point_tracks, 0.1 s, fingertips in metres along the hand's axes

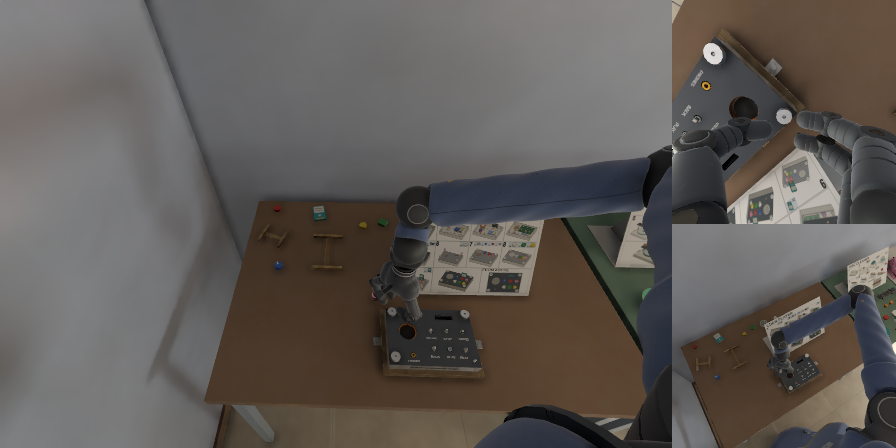R 161 229 907, 0 67 74, -61 -58 53, 26, tips 0 -25 158, 15 24 160, -15 24 161. Base. Camera 923, 0 -67 -74
0: (398.7, 281.5, 0.818)
1: (398.4, 310.6, 0.895)
2: (386.7, 298.8, 0.919)
3 thumb: (0.000, -0.025, 0.158)
4 index: (0.015, 0.024, 0.160)
5 middle: (-0.015, 0.024, 0.161)
base: (0.000, 0.000, 0.000)

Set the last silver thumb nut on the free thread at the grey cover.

0: (403.3, 280.9, 0.819)
1: (403.7, 310.7, 0.894)
2: (389.7, 297.6, 0.921)
3 thumb: (0.000, -0.029, 0.158)
4 index: (0.015, 0.027, 0.160)
5 middle: (-0.015, 0.027, 0.160)
